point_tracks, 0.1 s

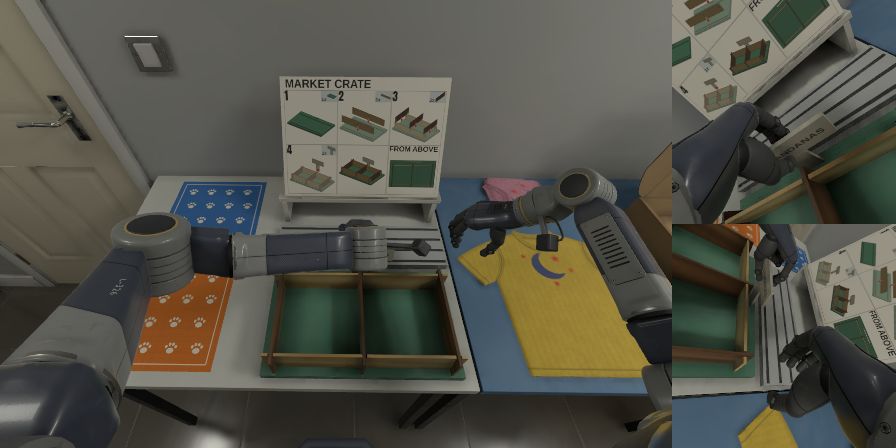R 298 50 702, 0 64 77, -88 -37 31, 43, tips 15 18 125, 21 76 126, 4 76 125, -13 76 121, -27 78 109. L 60 70 738, -2 60 80, -2 80 -60, 10, tips 14 -34 124, 24 -59 125, 6 -59 126, -10 -41 58, -22 -40 53. Base. Head 0 50. Camera 727, 0 -64 -77
0: (489.9, 208.8, 0.610)
1: (484.4, 251.2, 0.692)
2: (455.6, 240.1, 0.712)
3: (0.015, 0.018, 0.125)
4: (0.021, 0.076, 0.126)
5: (0.004, 0.076, 0.125)
6: (-0.013, 0.076, 0.121)
7: (-0.027, 0.078, 0.109)
10: (366.2, 222.4, 0.642)
11: (361.1, 258.8, 0.729)
12: (360.8, 247.8, 0.747)
13: (0.014, -0.034, 0.124)
14: (0.024, -0.059, 0.125)
15: (0.006, -0.059, 0.126)
16: (-0.010, -0.041, 0.058)
17: (-0.022, -0.040, 0.053)
base: (0.000, 0.000, 0.000)
head: (0.001, 0.869)

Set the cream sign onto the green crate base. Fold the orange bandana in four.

0: (489.9, 208.8, 0.610)
1: (484.2, 251.1, 0.692)
2: (455.7, 240.2, 0.712)
5: (0.004, 0.075, 0.125)
6: (-0.013, 0.076, 0.122)
10: (366.2, 222.3, 0.642)
11: (361.2, 259.1, 0.729)
12: (360.8, 247.4, 0.748)
13: (0.015, -0.032, 0.125)
14: (0.024, -0.062, 0.125)
15: (0.006, -0.062, 0.126)
16: (-0.010, -0.041, 0.062)
17: (-0.022, -0.040, 0.057)
